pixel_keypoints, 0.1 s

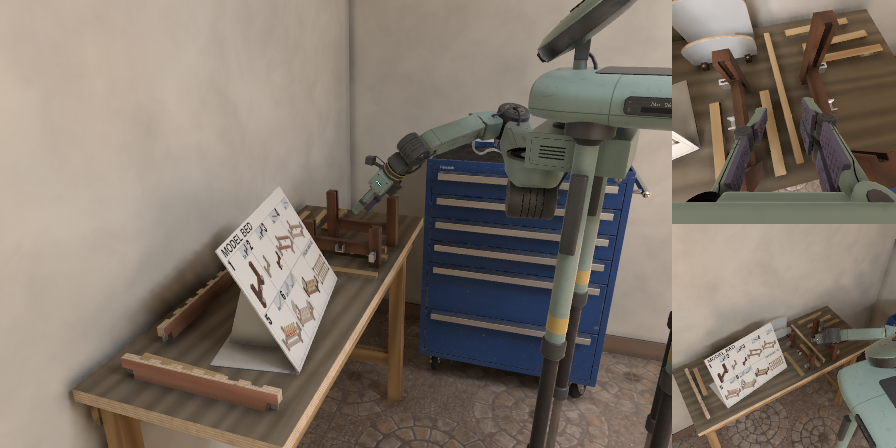R 78 -54 1544, -52 59 61, 55 -31 77, 42. Base. Camera 660, -2 -93 -36

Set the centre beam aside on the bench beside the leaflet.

R537450516507488516515480512
